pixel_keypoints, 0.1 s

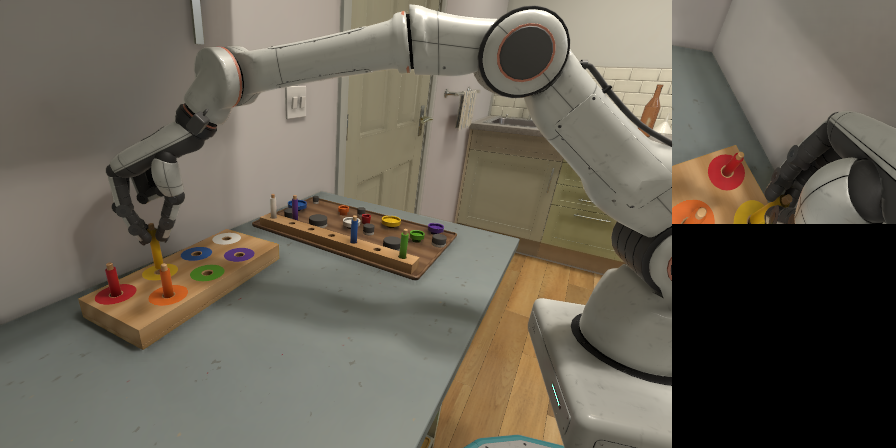R -317 12 648, -7 92 39, -100 -5 -6, 4, tips 22 53 176, 33 76 178, 9 79 178, -14 60 80, -31 59 72. Base. Camera 1248, 3 -92 -39

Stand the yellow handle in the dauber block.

R311411502324511503313510504t500510497i499495498m500495497r500500500l501500500 B500500500
